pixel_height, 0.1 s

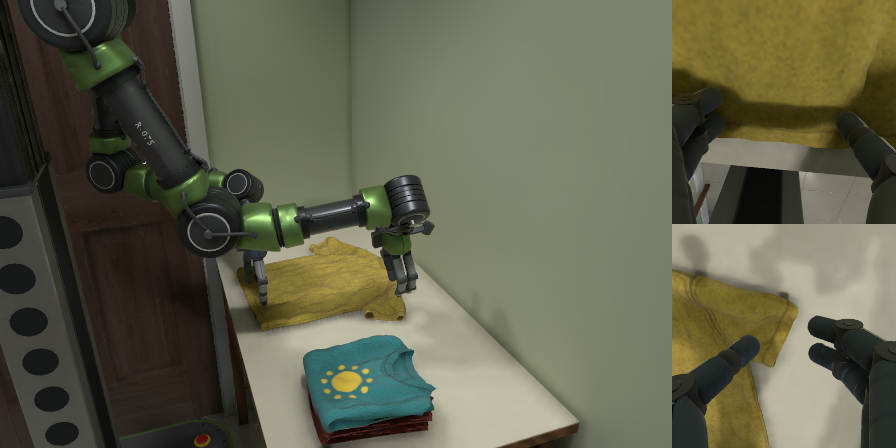R 119 553 966, 11 99 11, 33 7 -94, 36, tips 0 -27 146, 12 26 147, -12 26 147. L -196 620 1073, 0 100 0, 35 0 -94, 86, tips 0 50 149, 12 -54 150, -12 -54 149. Base. Camera 649, -1 40 92, 100 2 0

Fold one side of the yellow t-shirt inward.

R396282093499499502499t500501500i500500501m500499500 L257280043500500500477t500488498i500511499m500511499
